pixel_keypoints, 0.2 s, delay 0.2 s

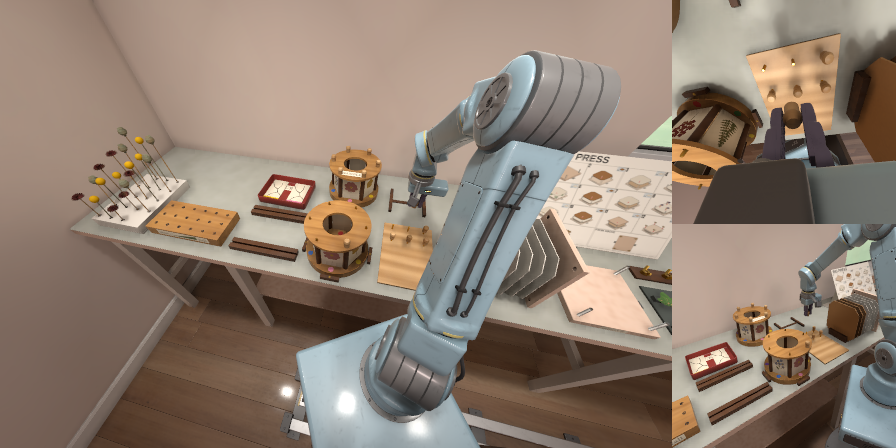R 239 -67 726, 0 65 76, 98 16 -13, 17. Base. Head -18 49. Camera 1457, 0 -66 -75

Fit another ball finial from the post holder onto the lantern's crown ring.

R567412404554464414561466417 B500500500
